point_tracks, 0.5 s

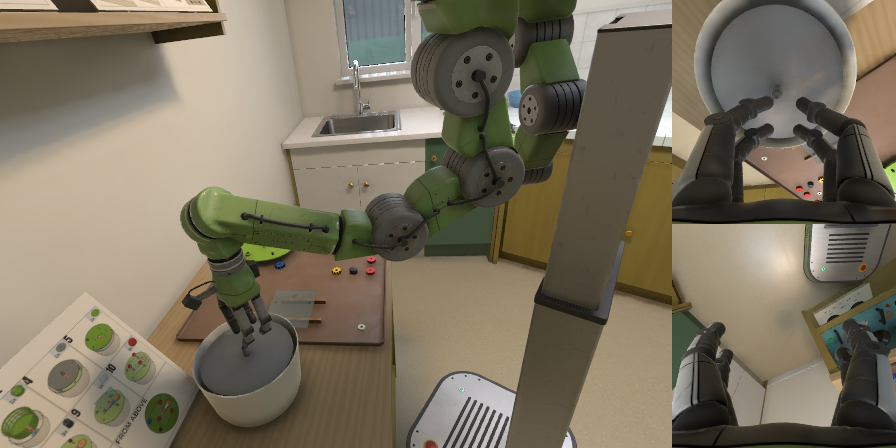R 461 -156 1199, 12 86 49, -63 45 -64, 126, tips 18 -74 147, 18 74 147, -18 74 147, -18 -74 147. L -169 203 698, 12 86 49, -66 -30 68, 24, tips 18 20 146, 18 -20 147, -18 -20 146, -18 20 146. Base. Camera 647, -12 -86 -49
0: (475.1, 141.6, 1.140)
1: (480.4, 168.7, 1.245)
2: (463.8, 184.8, 1.152)
3: (0.018, -0.074, 0.147)
4: (0.018, 0.074, 0.147)
5: (-0.018, 0.074, 0.147)
6: (-0.018, -0.074, 0.147)
10: (232.2, 278.9, 0.638)
11: (242.7, 321.5, 0.713)
12: (253.9, 332.9, 0.683)
13: (0.018, 0.020, 0.146)
14: (0.018, -0.020, 0.147)
15: (-0.018, -0.020, 0.146)
16: (-0.018, 0.020, 0.146)
base: (0.000, 0.000, 0.000)

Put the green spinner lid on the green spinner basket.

0: (475.0, 142.0, 1.153)
1: (480.3, 169.1, 1.258)
2: (463.9, 184.6, 1.164)
10: (235.8, 272.3, 0.647)
11: (245.5, 315.6, 0.721)
12: (256.7, 326.5, 0.690)
13: (0.018, 0.021, 0.147)
14: (0.018, -0.021, 0.147)
15: (-0.018, -0.019, 0.146)
16: (-0.018, 0.019, 0.146)
base: (0.024, -0.058, -0.073)
